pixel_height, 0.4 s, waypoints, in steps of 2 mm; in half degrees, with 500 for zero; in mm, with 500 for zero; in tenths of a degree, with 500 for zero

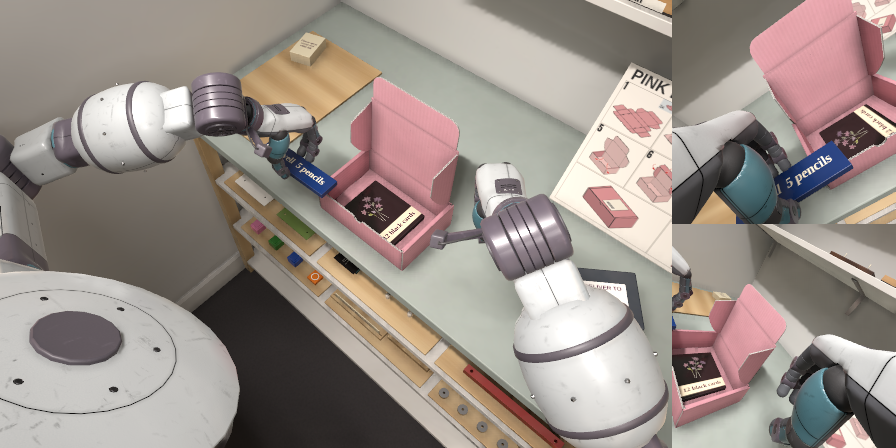R 188 758 517, 4 98 20, 16 -21 97, 30, tips 21 33 153, 30 83 155, 6 83 154. L -138 849 736, 0 100 0, -70 0 -72, 40, tips 21 -25 153, 30 -86 155, 6 -85 155. Base. Camera 1780, -6 82 56, 100 7 0

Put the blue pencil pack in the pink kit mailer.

R485218511500500500500t500500500i500499500m500500500 L342188460499500500485t501485498i500507498m500505499 B500500500
